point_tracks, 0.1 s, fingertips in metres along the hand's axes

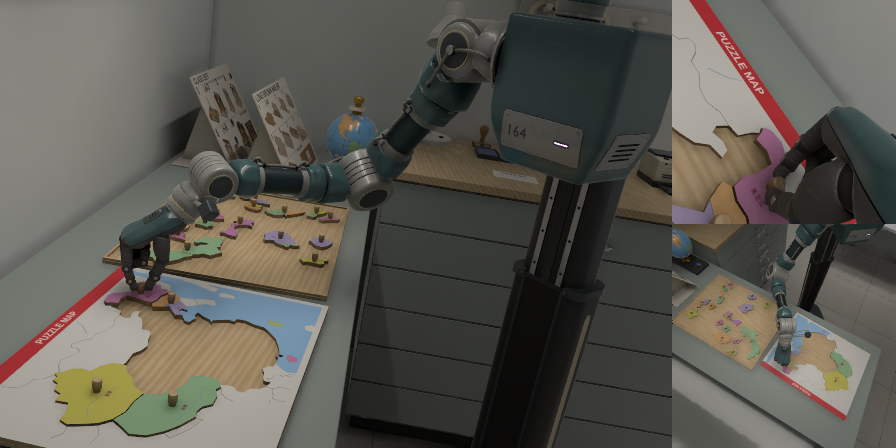R -336 102 1143, -17 93 32, -93 -5 -35, 1, tips 15 35 124, 16 58 126, 7 44 65, -10 42 57, -22 41 52. Base. Camera 564, 14 -93 -33
0: (145.7, 216.8, 1.105)
1: (146.5, 282.1, 1.147)
2: (133.6, 281.9, 1.139)
3 thumb: (0.015, 0.035, 0.124)
4 index: (0.016, 0.058, 0.126)
5 middle: (0.007, 0.044, 0.065)
6 ring: (-0.010, 0.042, 0.057)
7 little: (-0.022, 0.041, 0.052)
base: (0.000, 0.000, 0.000)

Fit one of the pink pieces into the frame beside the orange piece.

0: (145.4, 218.4, 1.106)
1: (145.9, 283.6, 1.147)
2: (133.7, 283.4, 1.140)
3 thumb: (0.015, 0.042, 0.122)
4 index: (0.017, 0.050, 0.123)
5 middle: (0.006, 0.044, 0.064)
6 ring: (-0.010, 0.043, 0.057)
7 little: (-0.021, 0.041, 0.052)
